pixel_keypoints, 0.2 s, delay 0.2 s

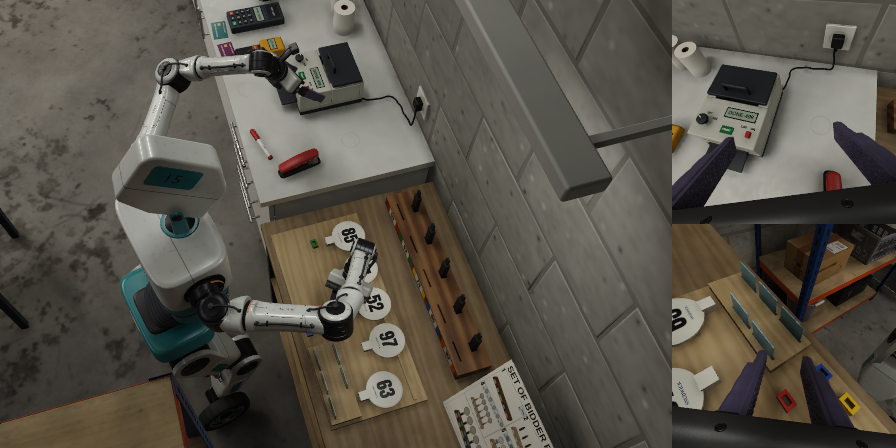R -7 306 2084, -33 89 30, -90 -39 17, 45. L -91 -433 2166, 45 4 89, 63 70 -35, 128. Base. Camera 2058, 4 -48 -88

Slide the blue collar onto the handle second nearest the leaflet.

R510615501489662505479634512 L450277500 B500500500
